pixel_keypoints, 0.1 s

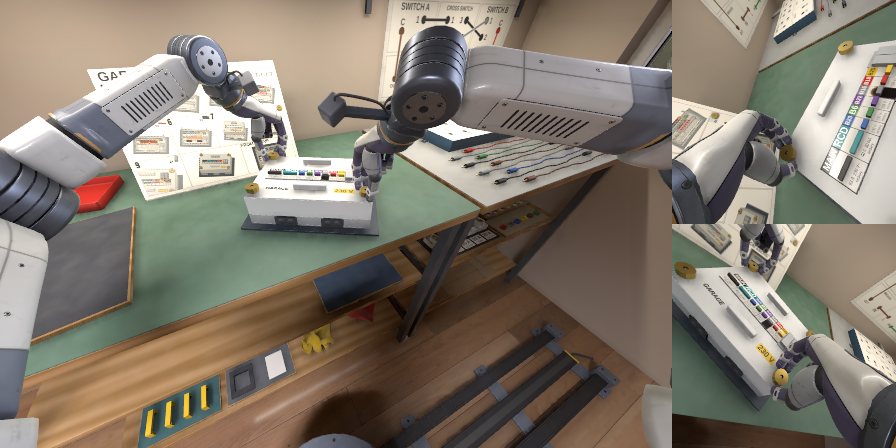R 60 -69 441, 0 75 66, -23 -64 74, 27, tips 15 26 125, 24 68 126, 6 68 126, -10 39 63, -22 40 56. L -162 -180 567, 0 76 65, -59 53 -61, 27, tips 15 -26 125, 24 -68 125, 6 -68 125, -10 -40 64, -22 -40 57. Base. Head -2 41. Camera 336, 0 -75 -66

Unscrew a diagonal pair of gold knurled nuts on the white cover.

R536352501527454506530438496t500500500i500500500m500499500r500500502l501500501 L426314499428395515444390488t500500500i500501500m501500500r500500501l500501501
